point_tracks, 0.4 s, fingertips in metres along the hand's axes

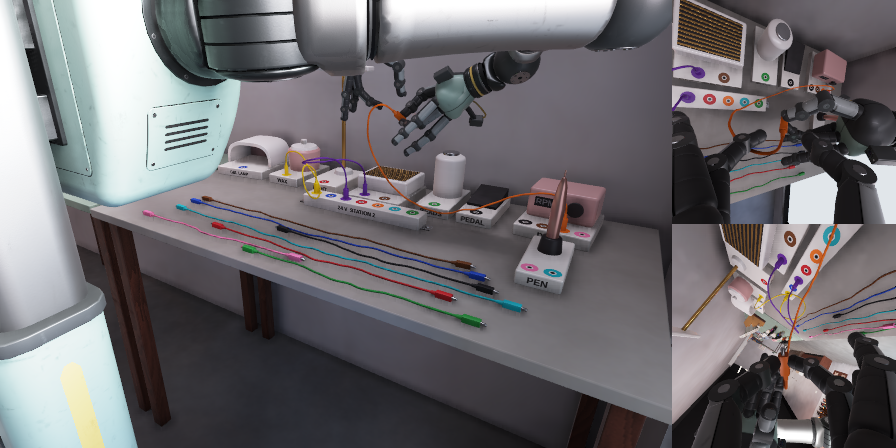R 149 -226 904, -73 26 63, -16 84 -53, 7, tips 0 -13 144, 23 78 145, 0 11 146, -23 87 141. L 108 -267 893, 56 76 34, 73 -26 -63, 40, tips 0 29 145, 23 -102 130, 0 -28 147, -23 -103 129. Base. Camera 1180, -1 -92 -39
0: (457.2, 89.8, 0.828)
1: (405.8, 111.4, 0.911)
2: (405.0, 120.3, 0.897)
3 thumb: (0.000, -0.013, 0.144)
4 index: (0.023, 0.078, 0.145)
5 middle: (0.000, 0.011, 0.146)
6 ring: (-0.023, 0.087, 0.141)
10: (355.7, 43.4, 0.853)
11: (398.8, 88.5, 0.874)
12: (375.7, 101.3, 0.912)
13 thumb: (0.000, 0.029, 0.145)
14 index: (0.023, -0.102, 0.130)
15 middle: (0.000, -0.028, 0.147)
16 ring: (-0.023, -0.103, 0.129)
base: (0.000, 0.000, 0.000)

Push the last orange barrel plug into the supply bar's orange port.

0: (456.3, 89.8, 0.829)
1: (405.0, 112.4, 0.910)
2: (404.3, 119.1, 0.900)
3 thumb: (0.000, -0.005, 0.141)
5 middle: (0.000, 0.001, 0.142)
10: (354.7, 43.4, 0.853)
11: (398.0, 88.4, 0.875)
12: (374.6, 101.4, 0.913)
13 thumb: (0.000, 0.030, 0.145)
14 index: (0.023, -0.103, 0.129)
16 ring: (-0.023, -0.102, 0.129)
